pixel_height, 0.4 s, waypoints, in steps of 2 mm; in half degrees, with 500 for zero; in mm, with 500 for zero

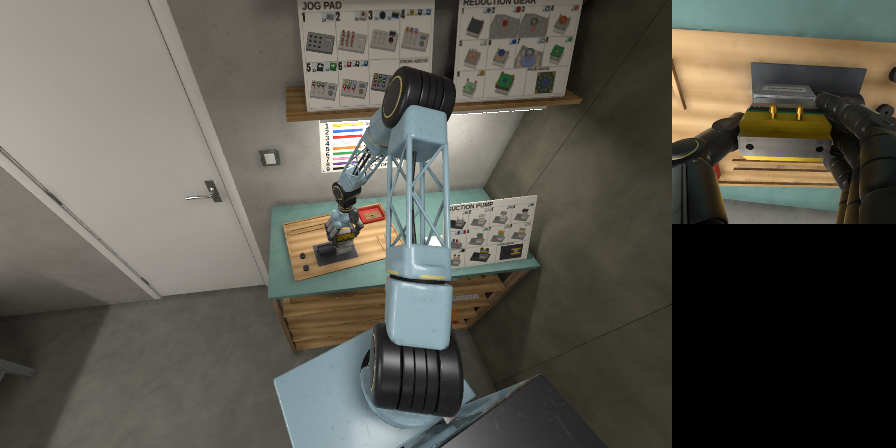R 35 923 738, -2 100 -1, -96 -2 -29, 79, tips 0 -52 176, 30 43 178, 0 51 178, -30 44 178. Camera 1916, 0 75 66, 100 0 0

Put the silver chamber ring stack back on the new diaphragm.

R343237489500500499485t500512499i500494499m500494500r500492499
